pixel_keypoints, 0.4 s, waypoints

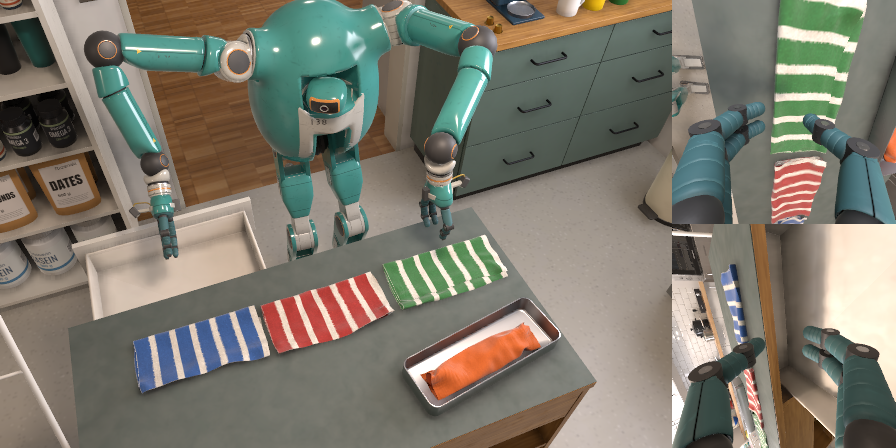R -431 71 1543, 19 98 -7, -19 11 98, 42, tips 0 -30 145, 12 29 147, -12 29 147. L 253 8 1494, 7 77 64, 37 58 -73, 42, tips 0 30 145, 12 -29 147, -12 -29 147. Base. Camera 2101, -1 -66 -76

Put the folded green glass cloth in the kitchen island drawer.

R370486422380561439379553446t500500500i500500500m500500500 L623439510626508510613483512t500500500i500500500m500500500 B500500500
